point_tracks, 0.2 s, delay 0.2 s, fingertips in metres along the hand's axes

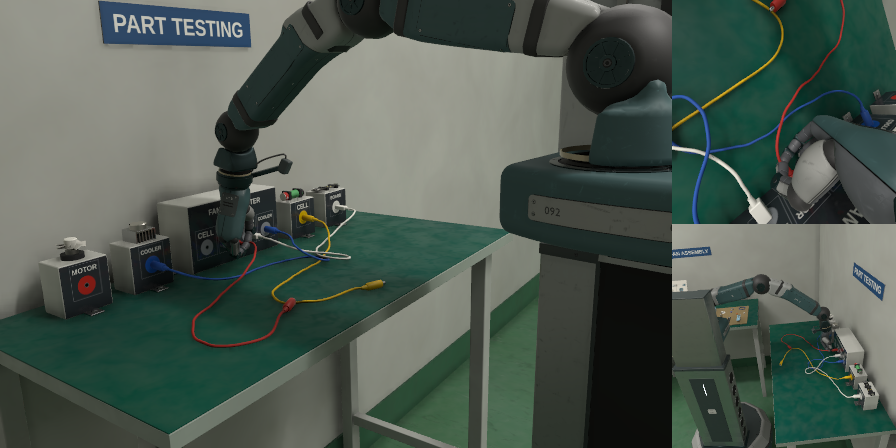R -174 45 1165, 12 56 82, -35 80 -49, 0, tips 18 40 106, 20 49 106, 7 44 63. Base. Camera 1148, -3 -97 -24
0: (228.6, 210.4, 1.067)
1: (247.3, 242.0, 1.170)
2: (242.9, 250.4, 1.161)
3 thumb: (0.018, 0.040, 0.106)
4 index: (0.020, 0.049, 0.106)
5 middle: (0.007, 0.044, 0.063)
base: (0.000, 0.000, 0.000)

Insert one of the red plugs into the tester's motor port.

0: (225.4, 209.9, 1.073)
1: (244.2, 241.2, 1.176)
2: (239.8, 249.6, 1.166)
3 thumb: (0.021, 0.059, 0.092)
4 index: (0.024, 0.032, 0.092)
5 middle: (0.007, 0.045, 0.063)
